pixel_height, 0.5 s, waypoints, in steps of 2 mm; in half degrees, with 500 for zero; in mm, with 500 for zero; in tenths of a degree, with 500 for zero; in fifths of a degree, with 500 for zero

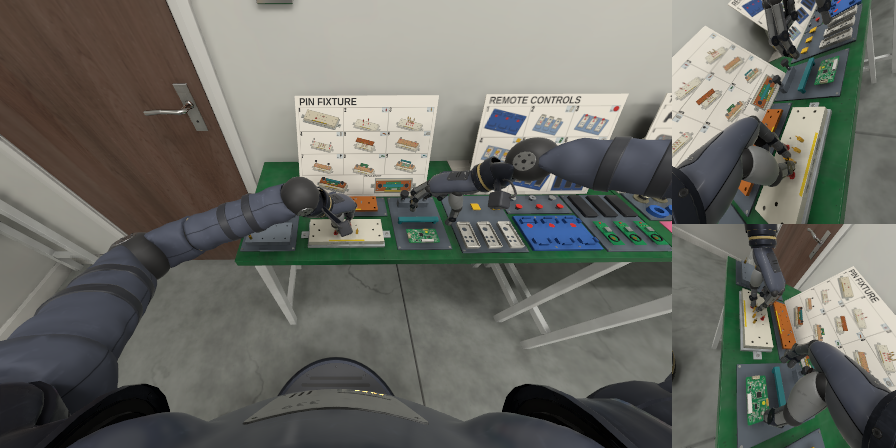R 243 432 373, 0 100 0, -83 0 56, 74, tips 15 2 125, 23 91 125, 7 91 125, -10 40 66, -22 39 59. L 19 493 375, 2 100 4, -70 4 -71, 0, tips 16 -37 125, 16 -55 126, 6 -45 62, -11 -43 56, -22 -42 51. Base. Head 0 52. Camera 1348, 0 79 62, 100 0 0

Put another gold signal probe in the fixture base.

R430212458500500500499t500500499i499500500m500500500r500500500l500500500 L342227425500500500500t502490497i502510497m500500500r500500500l500500500 B500500500 E499500
